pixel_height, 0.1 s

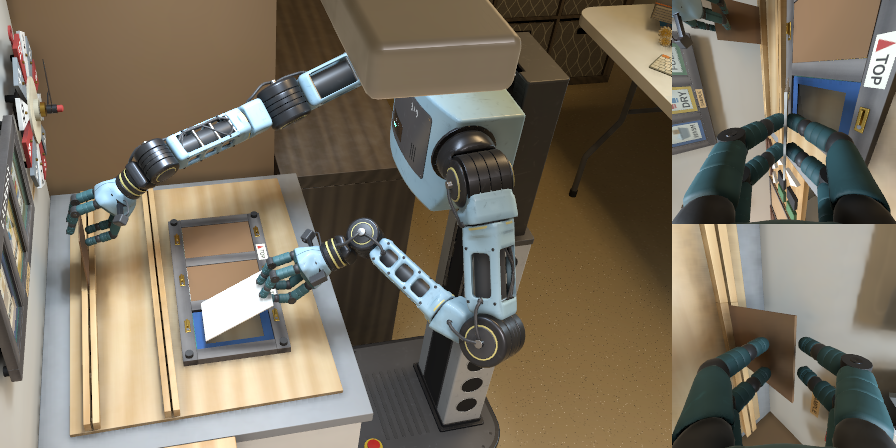R -445 1083 1206, -71 68 -18, -66 -73 -17, 30, tips 19 -23 131, 19 23 131, -19 23 131, -19 -23 130. L -67 1113 1091, -86 47 -20, 46 88 10, 0, tips 19 9 130, 19 -5 130, -19 -6 130, -19 8 131. Base. Camera 1233, 4 65 76, 100 -6 0

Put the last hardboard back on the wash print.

R081227150500500500501t500500500i500500500m500500500r500500500 L264287120t500494498i500510496m500511495r500488494
